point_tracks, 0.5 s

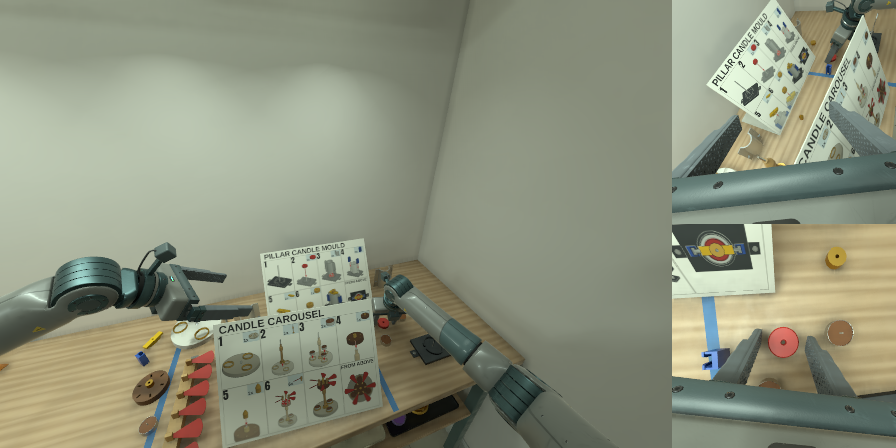R 185 376 868, -2 69 73, 100 -3 6, 63. L -261 174 562, 48 30 83, 71 42 -56, 128. Base. Camera 1548, 0 -89 -45
0: (388.9, 307.2, 0.781)
1: (372.2, 320.6, 0.865)
2: (393.4, 319.3, 0.870)
10: (181.2, 289.6, 0.463)
11: (245.4, 311.2, 0.520)
12: (218.7, 276.0, 0.604)
base: (0.000, 0.000, 0.000)

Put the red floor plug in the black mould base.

0: (388.5, 307.3, 0.781)
1: (377.0, 320.4, 0.867)
2: (388.1, 319.7, 0.870)
10: (181.3, 289.6, 0.463)
11: (245.5, 311.2, 0.521)
12: (218.7, 275.9, 0.604)
